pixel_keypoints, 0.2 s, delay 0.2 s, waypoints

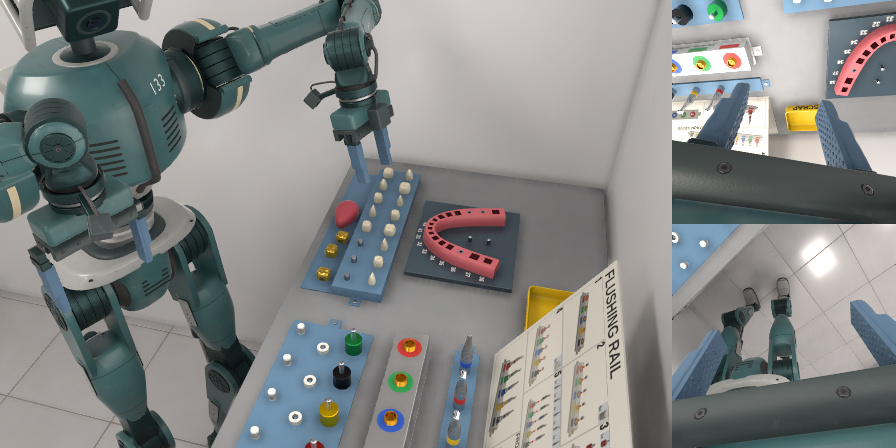R -295 66 826, 3 79 62, -67 47 -57, 110. L 66 -99 1122, 24 85 47, 59 -51 62, 60. Base. Camera 923, -3 -79 -62

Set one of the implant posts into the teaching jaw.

R244463500312538500223617500 L523331619550402608529431612 B500500501
